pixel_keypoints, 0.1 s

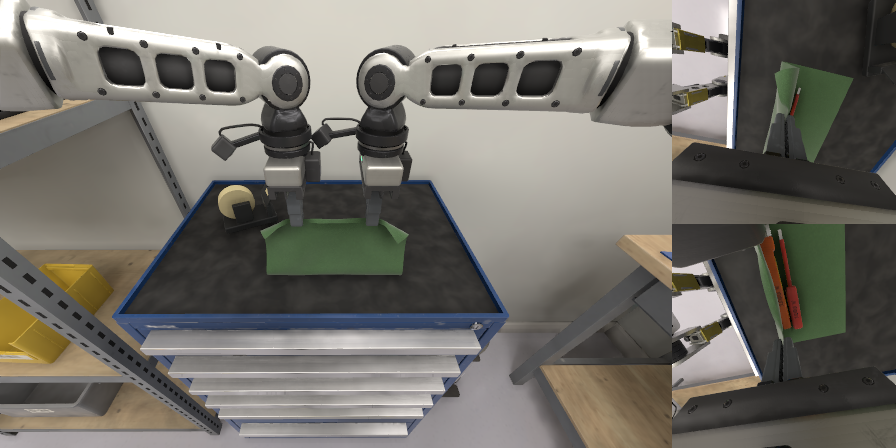R 62 -12 427, 0 77 64, 1 -64 77, 2. L -67 -12 428, 0 77 64, 0 -64 77, 2. Base. Head 0 40. Camera 403, 0 -77 -64

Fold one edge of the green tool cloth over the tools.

R538388602532483592531475580 L456389600464476578462485590 B500500500
